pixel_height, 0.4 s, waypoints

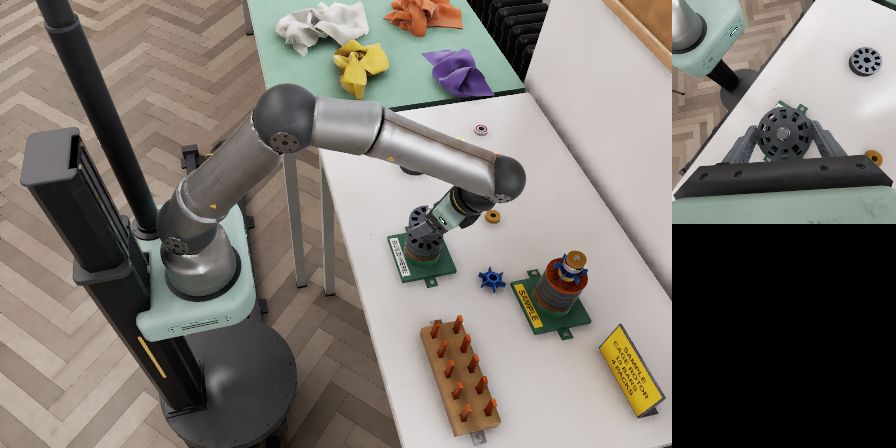R 182 847 671, -39 87 32, 63 0 77, 76. Base. Camera 976, 0 79 61, 100 0 0

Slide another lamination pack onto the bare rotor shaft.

R425228097500500500490 B500500500
